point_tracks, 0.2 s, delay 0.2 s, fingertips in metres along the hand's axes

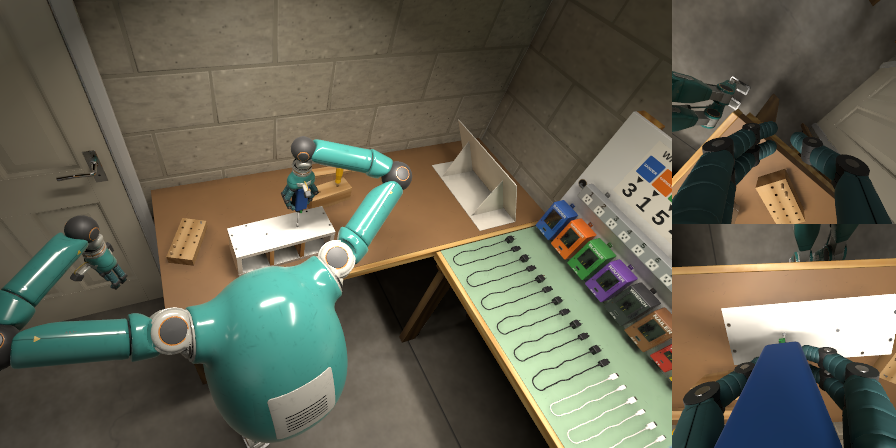R -123 -72 1319, -12 62 77, -92 22 -32, 35, tips 0 -26 145, 12 25 146, -12 27 146. L -651 161 1141, -13 62 77, -88 -43 20, 14, tips 0 16 146, 12 -15 147, -12 -15 147. Base. Camera 1234, 12 -63 -77
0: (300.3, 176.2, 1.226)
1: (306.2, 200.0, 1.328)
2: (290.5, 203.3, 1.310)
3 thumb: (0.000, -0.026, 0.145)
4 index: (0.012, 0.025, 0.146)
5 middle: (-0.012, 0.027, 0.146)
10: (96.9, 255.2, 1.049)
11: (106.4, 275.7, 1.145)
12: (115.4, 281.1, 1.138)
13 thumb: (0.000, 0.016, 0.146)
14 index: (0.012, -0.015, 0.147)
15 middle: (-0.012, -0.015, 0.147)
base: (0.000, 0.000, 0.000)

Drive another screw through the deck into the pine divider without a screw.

0: (300.5, 178.7, 1.238)
1: (304.5, 203.0, 1.336)
2: (293.0, 205.3, 1.324)
3 thumb: (0.000, 0.009, 0.128)
4 index: (0.012, -0.003, 0.135)
5 middle: (-0.012, -0.003, 0.134)
10: (97.1, 254.8, 1.050)
11: (106.5, 275.4, 1.146)
12: (115.6, 280.8, 1.139)
15 middle: (-0.012, -0.015, 0.146)
